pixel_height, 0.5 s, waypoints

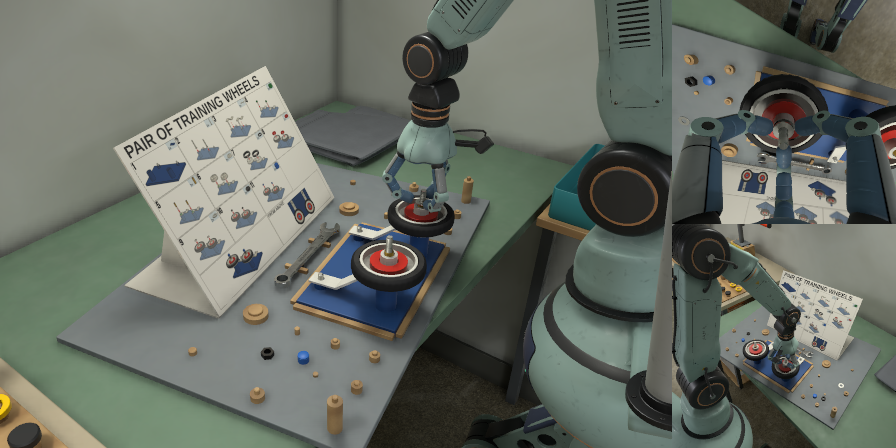R 148 514 891, 0 100 0, -65 0 -76, 28, tips 0 -22 132, 19 11 132, -19 11 132. Base. Camera 644, 0 53 85, 100 0 0

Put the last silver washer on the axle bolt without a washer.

R419165179500494500504t500498500i502501500m499500500 B500500500
